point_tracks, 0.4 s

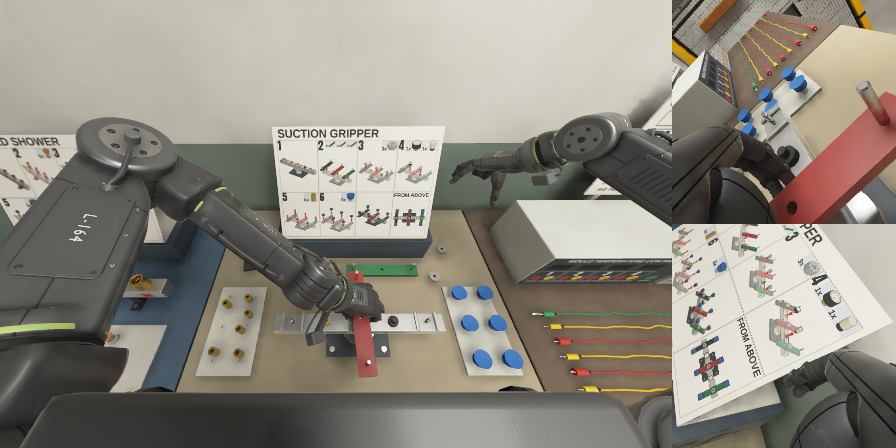R 322 -79 526, 0 61 79, -64 -61 47, 81, tips 13 -11 103, 20 89 104, 5 90 105, -9 34 56, -18 33 50. L 57 204 495, 2 60 80, -100 3 -1, 30, tips 15 -17 104, 20 -60 105, 5 -59 105, -9 -36 47, -18 -35 43. Base. Head 0 52. Camera 649, 0 -61 -79
0: (502.5, 143.6, 0.431)
1: (493.0, 201.2, 0.502)
2: (453.1, 178.2, 0.549)
3: (0.013, -0.011, 0.103)
4: (0.020, 0.089, 0.104)
5: (0.005, 0.090, 0.105)
6: (-0.009, 0.034, 0.056)
7: (-0.018, 0.033, 0.050)
10: (365.7, 297.0, 0.399)
11: (349.2, 315.7, 0.495)
12: (371.9, 314.8, 0.495)
13: (0.015, -0.017, 0.104)
14: (0.020, -0.060, 0.105)
15: (0.005, -0.059, 0.105)
16: (-0.009, -0.036, 0.047)
17: (-0.018, -0.035, 0.043)
base: (0.000, 0.000, 0.000)
head: (-0.002, 0.909)

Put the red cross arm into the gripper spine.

0: (502.5, 143.6, 0.431)
1: (493.1, 201.3, 0.502)
2: (453.2, 178.2, 0.549)
3: (0.013, -0.010, 0.103)
7: (-0.018, 0.033, 0.051)
10: (364.7, 299.3, 0.407)
11: (352.0, 317.2, 0.503)
12: (367.7, 316.6, 0.503)
13: (0.017, -0.047, 0.094)
14: (0.018, -0.044, 0.100)
15: (0.006, -0.046, 0.100)
head: (0.001, 0.907)
